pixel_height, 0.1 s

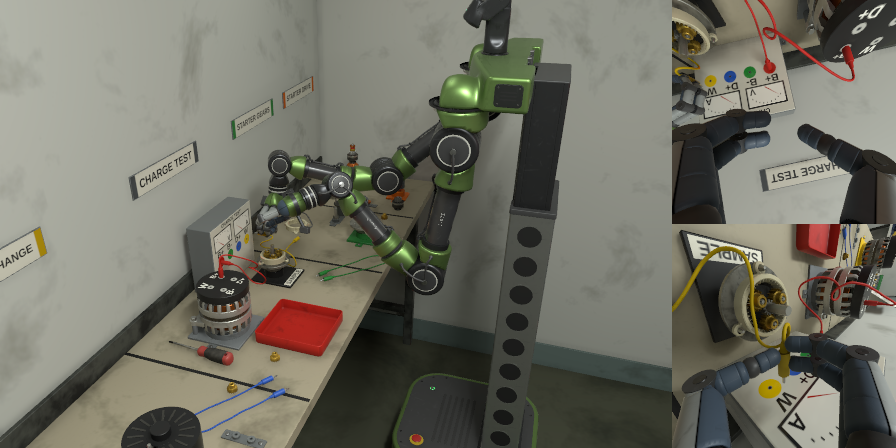R -235 842 1618, -26 66 -71, -15 -75 -64, 5, tips 0 -12 128, 12 9 130, -12 11 130. L -218 707 1438, -81 55 21, -42 -28 -86, 26, tips 0 22 130, 12 -21 131, -12 -21 130. Base. Camera 964, -1 44 90, 100 2 0

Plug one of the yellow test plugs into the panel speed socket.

R262241101502499500495t500509495i500492495m500491495 L260222257500500500501t500500500i500500500m500499500 B500500500
